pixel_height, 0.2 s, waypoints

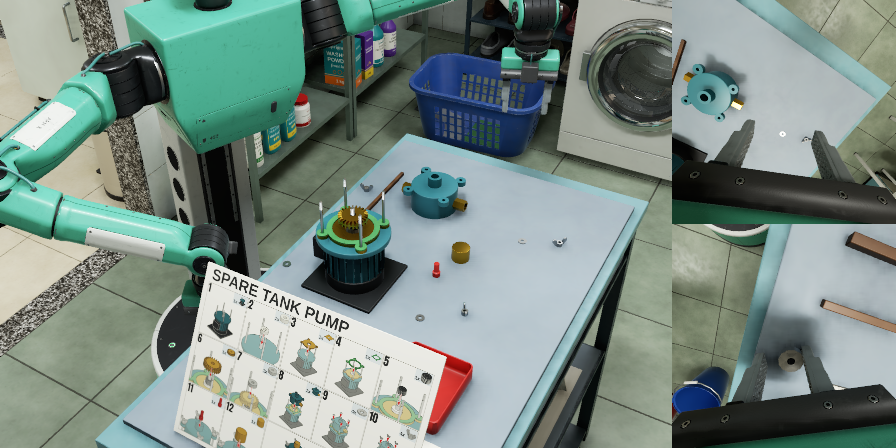R -258 1099 1081, 0 100 0, 100 0 -6, 42. L 357 862 1482, 0 100 0, 98 0 -18, 68. Base. Camera 1123, -2 61 79, 100 4 0

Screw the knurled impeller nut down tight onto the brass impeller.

R222336021500500500475 L524106261500500500500 B500500500
